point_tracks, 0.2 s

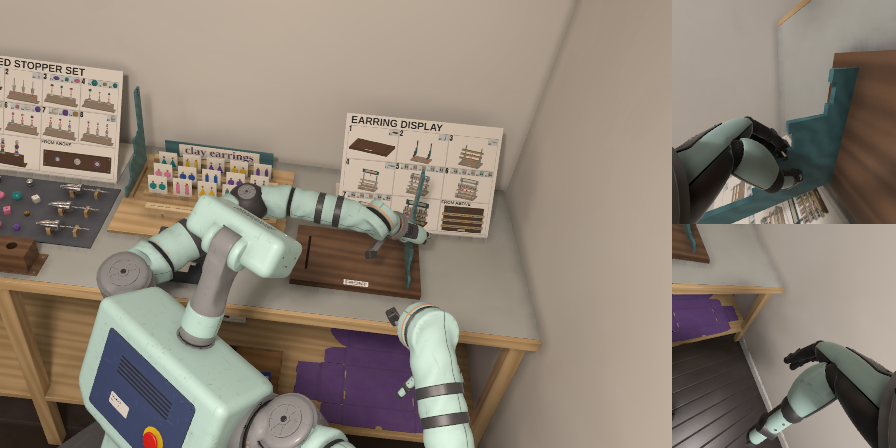R 154 290 1065, -36 76 54, 87 6 49, 81, tips 13 -10 103, 18 89 104, 3 90 105. L 187 34 1524, 1 8 100, -99 -17 2, 17, tips 13 -24 105, 18 -55 105, 3 -54 105. Base. Camera 1089, 11 -75 -65
0: (456.0, 345.4, 1.000)
1: (400.1, 392.5, 1.041)
2: (446.6, 388.4, 1.090)
3: (0.013, -0.010, 0.103)
4: (0.018, 0.089, 0.104)
5: (0.003, 0.090, 0.105)
10: (416.0, 233.6, 1.404)
11: (402.8, 235.3, 1.524)
12: (417.7, 237.9, 1.523)
13: (0.013, -0.024, 0.105)
14: (0.018, -0.055, 0.105)
15: (0.003, -0.054, 0.105)
base: (0.000, 0.000, 0.000)

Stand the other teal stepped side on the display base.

0: (456.0, 345.5, 1.000)
1: (400.1, 392.6, 1.041)
2: (446.7, 388.5, 1.089)
10: (419.1, 233.2, 1.382)
11: (404.3, 235.2, 1.502)
12: (419.3, 237.6, 1.502)
